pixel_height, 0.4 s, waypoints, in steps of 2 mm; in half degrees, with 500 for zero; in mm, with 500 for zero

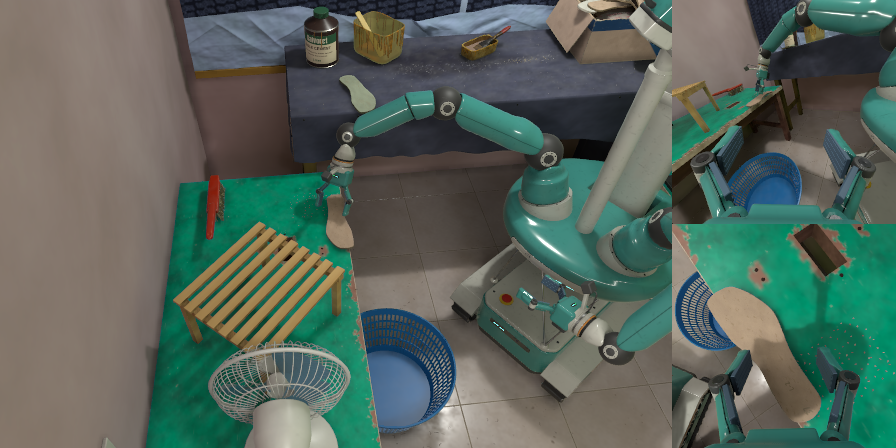R -24 1192 1148, -22 87 -44, -89 0 45, 80. L 472 1090 784, -60 7 80, 78 27 56, 96. Camera 1752, -1 74 67, 100 1 0

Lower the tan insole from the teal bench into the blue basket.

R332202281499460500500 L530284331
